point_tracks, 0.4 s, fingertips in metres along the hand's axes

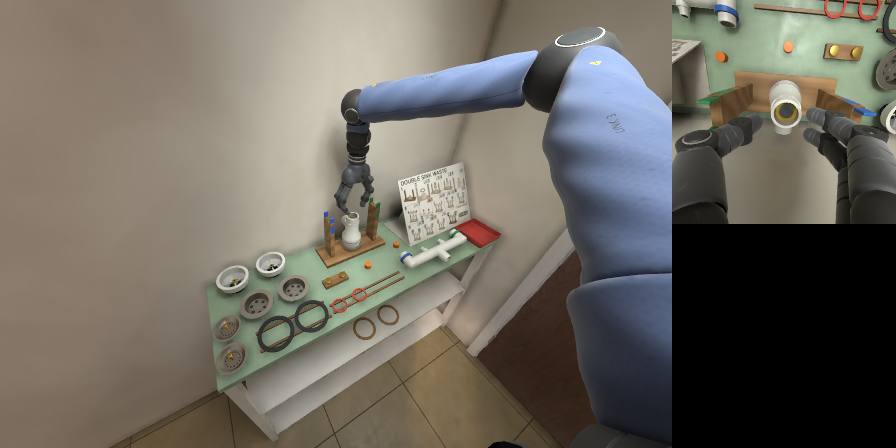R 71 -73 875, 0 78 62, -87 31 -39, 56, tips 0 -40 176, 15 38 178, -15 38 178. Base. Head -8 38. Camera 716, 0 -78 -62
0: (355.0, 176.3, 0.800)
1: (361.3, 201.8, 0.889)
2: (345.0, 207.1, 0.860)
3 thumb: (0.000, -0.040, 0.176)
4 index: (0.015, 0.038, 0.178)
5 middle: (-0.015, 0.038, 0.178)
base: (0.000, 0.000, 0.000)
head: (-0.134, 0.663)

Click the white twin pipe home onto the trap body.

0: (373.0, 171.2, 0.761)
1: (378.2, 196.2, 0.862)
2: (360.0, 205.7, 0.811)
3 thumb: (0.000, -0.052, 0.176)
4 index: (0.015, 0.051, 0.178)
5 middle: (-0.015, 0.051, 0.178)
head: (-0.132, 0.663)
